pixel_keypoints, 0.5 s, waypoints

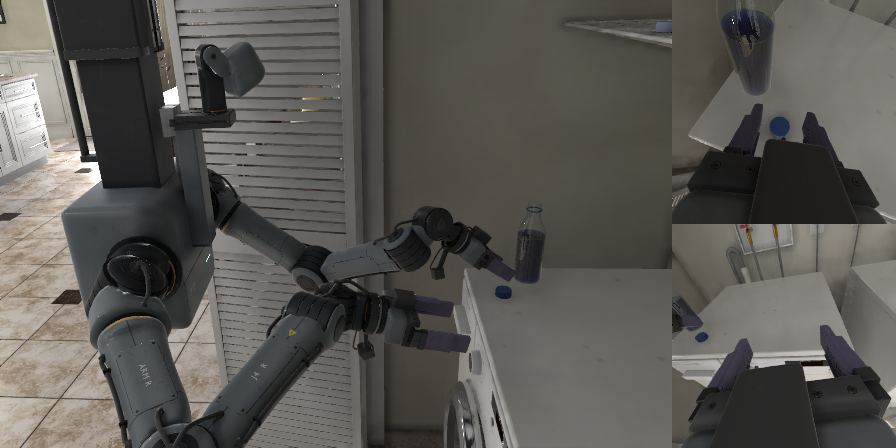R 198 172 916, 98 16 13, 6 39 -92, 94. L 374 98 1218, 81 48 33, 15 38 -91, 56. Base. Camera 1502, -4 -92 -39

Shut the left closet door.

R547634499607623500624679500 L625526500671575500656552500 B481504500
